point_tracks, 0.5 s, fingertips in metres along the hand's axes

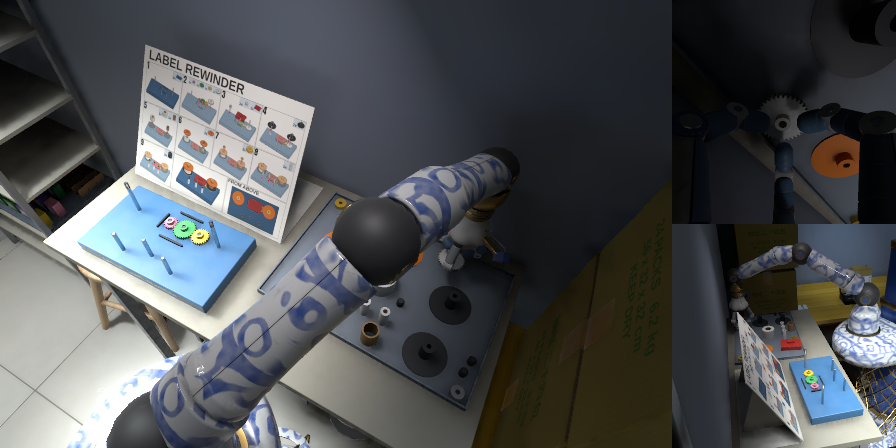R 248 66 875, -4 61 79, -100 -7 0, 28, tips 0 -22 133, 19 11 133, -19 11 133. Camera 756, 4 -61 -79
0: (470.2, 219.1, 0.780)
1: (464.7, 255.3, 0.875)
2: (441.8, 253.7, 0.875)
3 thumb: (0.000, -0.022, 0.133)
4 index: (0.019, 0.011, 0.133)
5 middle: (-0.019, 0.011, 0.133)

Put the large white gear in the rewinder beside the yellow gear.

0: (468.7, 219.6, 0.785)
1: (463.7, 255.5, 0.880)
2: (440.9, 253.9, 0.880)
